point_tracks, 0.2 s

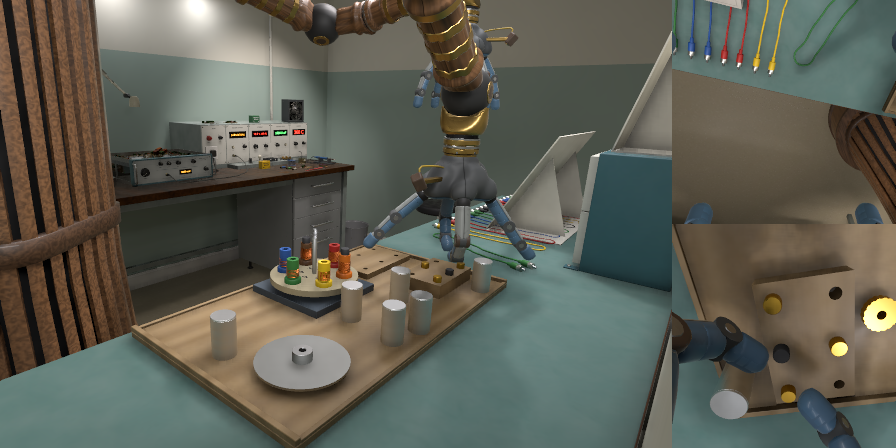R 206 56 803, -3 96 26, 6 -26 96, 38, tips 0 -29 163, 146 0 157, 0 29 163, -137 0 165. L 303 -303 1108, -3 96 26, 31 26 -91, 195, tips 0 110 179, 110 0 179, 0 -110 179, -110 0 179. Camera 330, 3 -96 -26
0: (455.7, 188.6, 0.772)
1: (452.0, 259.6, 0.775)
2: (446.1, 249.0, 0.831)
3: (0.000, -0.029, 0.163)
4: (0.146, 0.000, 0.157)
5: (0.000, 0.029, 0.163)
6: (-0.137, 0.000, 0.165)
10: (461.8, 50.0, 1.076)
11: (483.4, 101.9, 1.010)
12: (434.5, 101.0, 1.207)
13: (0.000, 0.110, 0.179)
14: (0.110, 0.000, 0.179)
15: (0.000, -0.110, 0.179)
16: (-0.110, 0.000, 0.179)

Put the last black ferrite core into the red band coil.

0: (456.0, 192.3, 0.773)
1: (452.0, 262.5, 0.780)
2: (446.7, 252.9, 0.830)
3: (0.000, -0.025, 0.163)
5: (0.000, 0.025, 0.163)
6: (-0.146, 0.000, 0.157)
10: (461.9, 50.1, 1.076)
11: (483.5, 102.0, 1.010)
12: (434.6, 101.1, 1.206)
